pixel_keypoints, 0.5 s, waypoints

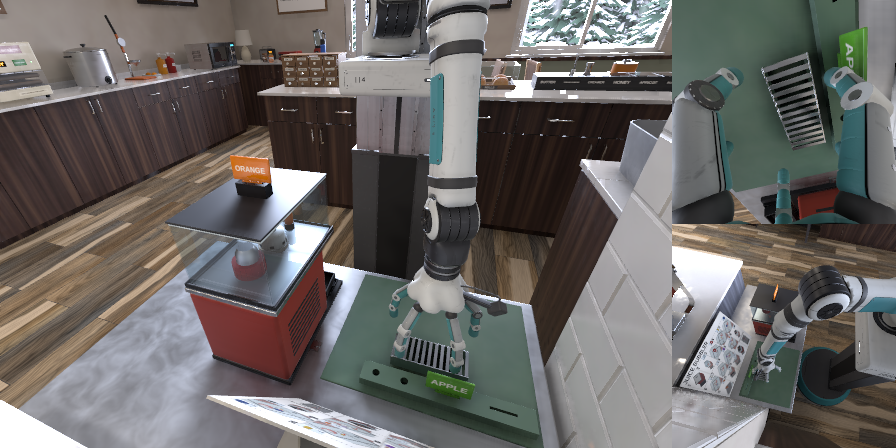R 186 208 615, 3 86 51, -100 1 6, 146, tips 0 -81 147, 77 -25 147, 48 66 147, -48 65 147, -76 -24 147. Base. Camera 576, -4 -85 -53

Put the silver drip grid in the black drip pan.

R602605520635672518554671517t500504501i498500499m499498499r501499499l502501499 B500500500
